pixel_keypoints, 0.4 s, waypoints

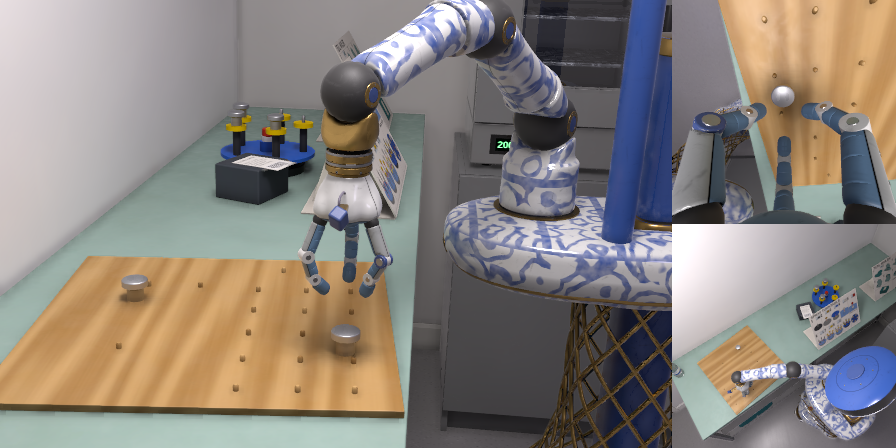R 13 75 1096, -2 95 31, -79 -21 58, 47, tips 0 -31 146, 27 16 146, -27 16 147. Base. Camera 530, 2 -95 -32

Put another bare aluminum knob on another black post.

R511515510530652509488630510t500500500i500500500m500500500
